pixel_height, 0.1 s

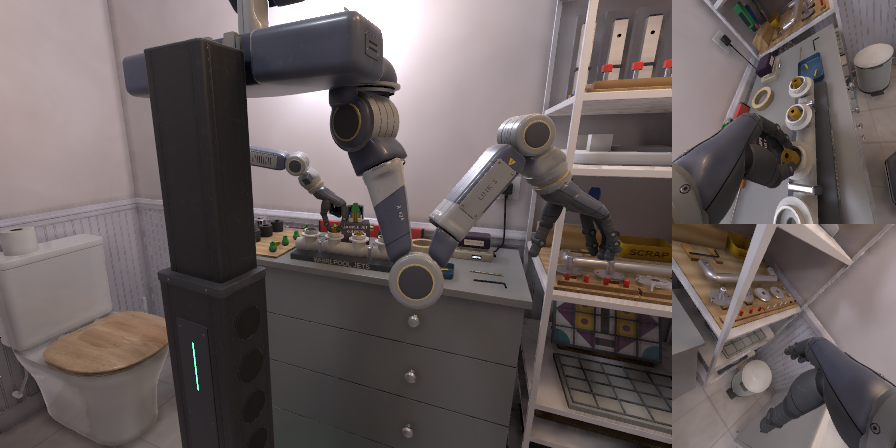R 425 200 603, -1 100 0, 100 1 2, 96, tips 15 -12 123, 21 106 124, 4 106 125, -13 107 122, -28 104 102. L -7 276 1090, 0 100 0, -99 0 -10, 14, tips 15 -31 124, 24 -62 125, 6 -59 125, -10 -43 56, -22 -42 51. Base. Camera 388, 0 24 97, 100 1 0

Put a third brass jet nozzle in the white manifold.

R565250188 L333226113500500500486t500495499i499503499m500502499r500500500l501501501 B500500500
